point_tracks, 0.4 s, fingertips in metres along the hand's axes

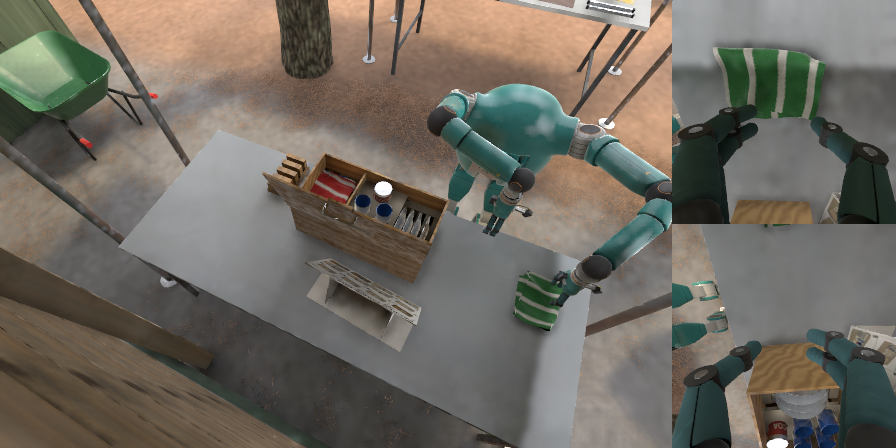R 539 -1 1211, 1 54 84, -46 75 -47, 50, tips 0 -34 145, 12 33 146, -12 33 147. L 772 242 1231, 3 49 87, -47 78 -42, 59, tips 0 39 146, 12 -38 146, -12 -37 147. Base. Camera 1382, -3 -49 -87
0: (504.5, 202.4, 1.110)
1: (493.1, 215.3, 1.228)
2: (488.2, 230.4, 1.195)
3 thumb: (0.000, -0.034, 0.145)
4 index: (0.012, 0.033, 0.146)
5 middle: (-0.012, 0.033, 0.147)
10: (573.7, 280.0, 1.126)
11: (552.2, 301.7, 1.214)
12: (556.7, 282.3, 1.247)
13 thumb: (0.000, 0.039, 0.146)
14 index: (0.012, -0.038, 0.146)
15 middle: (-0.012, -0.037, 0.147)
base: (0.000, 0.000, 0.000)

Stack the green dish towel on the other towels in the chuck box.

0: (504.6, 202.1, 1.109)
1: (493.3, 215.0, 1.227)
2: (488.3, 230.2, 1.194)
5 middle: (-0.012, 0.033, 0.146)
10: (563.7, 298.4, 1.171)
11: (543.6, 318.1, 1.259)
12: (548.3, 298.8, 1.292)
15 middle: (-0.012, -0.038, 0.147)
